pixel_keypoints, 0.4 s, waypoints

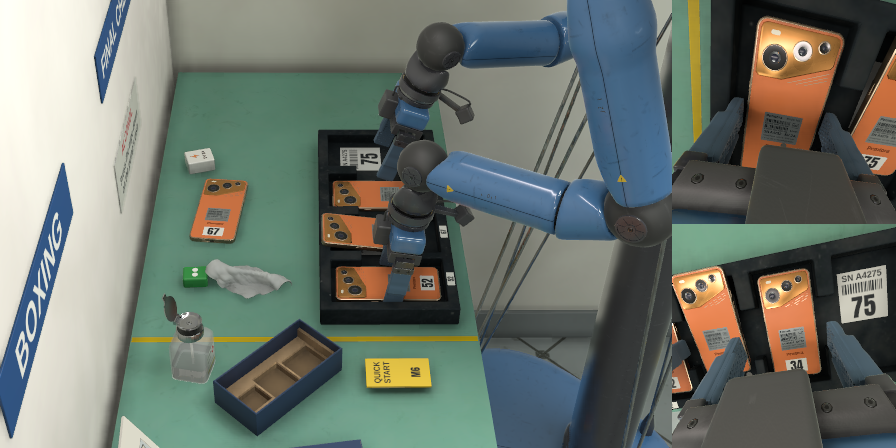R 84 -116 1785, -36 72 59, -2 -64 77, 88. L 88 86 1666, -17 76 63, -2 -64 77, 83. Base. Camera 1965, 2 -77 -64

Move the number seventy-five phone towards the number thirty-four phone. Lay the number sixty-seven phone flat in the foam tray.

R576312500 L567458485550515487551580486 B500500500
